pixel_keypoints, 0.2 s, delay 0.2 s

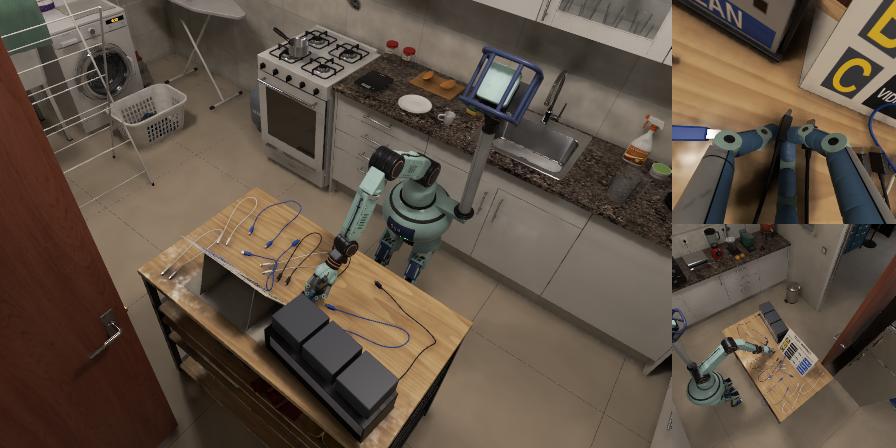R -97 285 1876, -54 82 20, -68 -56 46, 5, tips 0 -14 146, 8 6 144, -3 7 142. Base. Camera 1574, 6 -69 -72

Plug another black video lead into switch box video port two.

R491564490476602492473599489t500518490i488487490m507485492 B500500500
